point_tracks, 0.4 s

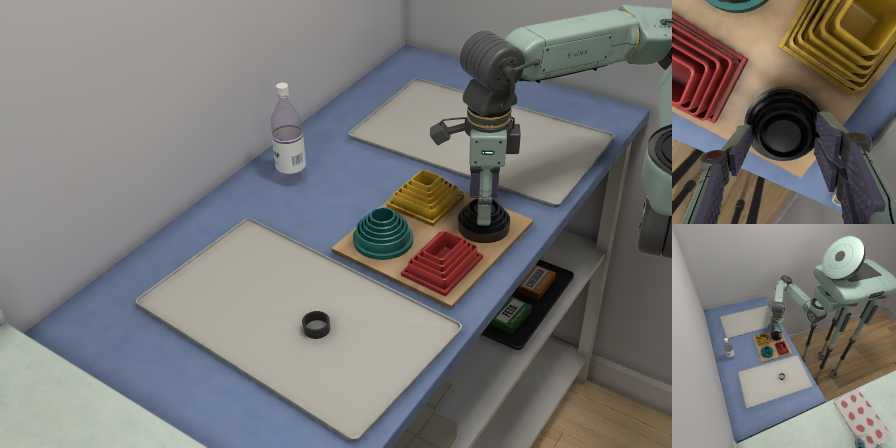R 233 -36 1340, 6 78 62, 13 -62 77, 59. Base. Camera 883, -6 -78 -62
0: (486.7, 136.0, 1.266)
1: (483.1, 215.8, 1.309)
2: (482.9, 185.6, 1.371)
base: (0.000, 0.000, 0.000)

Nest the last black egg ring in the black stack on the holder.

0: (480.8, 125.9, 1.245)
1: (477.4, 207.4, 1.289)
2: (477.5, 177.1, 1.350)
